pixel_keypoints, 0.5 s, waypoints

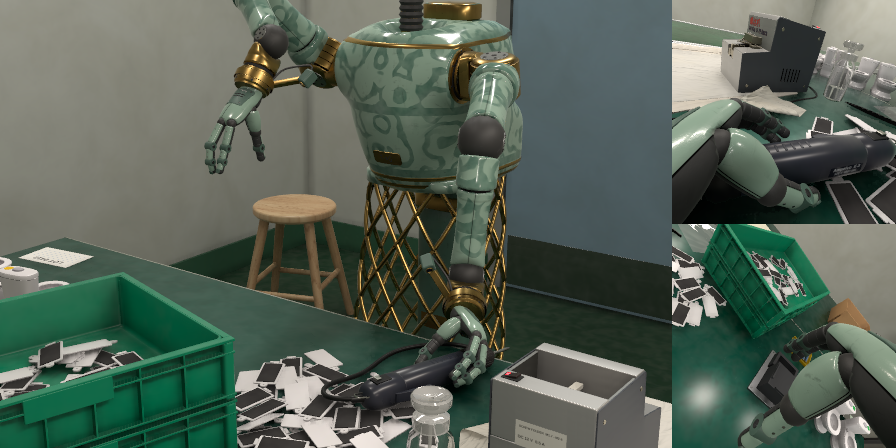R -152 -99 1550, 1 96 29, -62 23 -75, 81, tips 13 -10 103, 18 89 104, 3 90 105. L 144 201 1377, -65 65 -40, -63 -17 76, 57, tips 13 -5 105, 18 -74 106, 4 -75 105. Camera 617, -1 -96 -29

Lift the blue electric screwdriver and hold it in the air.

R400292500424396499382413502t500505501i500495501m500495500 L651631501583709499619729503t500496500i500503500m500505500
